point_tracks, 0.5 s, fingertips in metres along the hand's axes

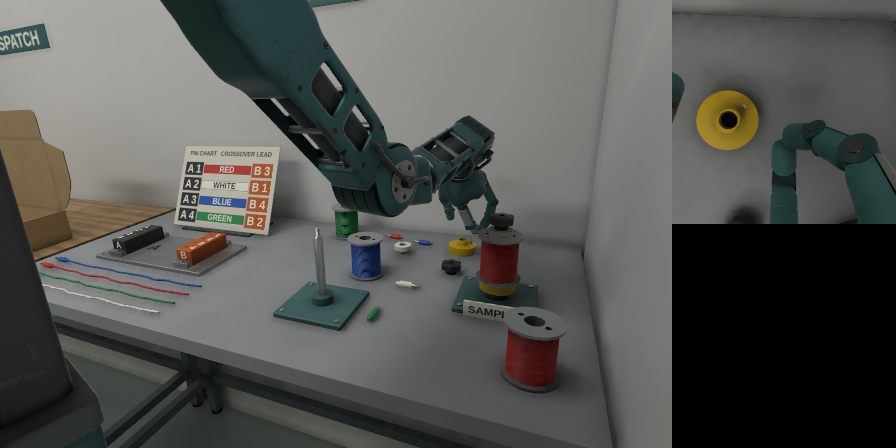R 305 0 896, 50 69 52, 52 24 -82, 50, tips 0 -84 152, 7 4 151, -7 4 151. Base. Camera 377, -6 -95 -31
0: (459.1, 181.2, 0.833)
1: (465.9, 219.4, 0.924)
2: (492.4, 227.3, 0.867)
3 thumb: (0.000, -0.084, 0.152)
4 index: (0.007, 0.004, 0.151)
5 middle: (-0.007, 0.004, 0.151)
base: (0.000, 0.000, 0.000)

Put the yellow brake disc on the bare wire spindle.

0: (455.8, 194.8, 0.844)
1: (465.5, 232.1, 0.929)
2: (486.0, 238.7, 0.884)
4 index: (0.004, 0.002, 0.150)
5 middle: (-0.004, 0.002, 0.150)
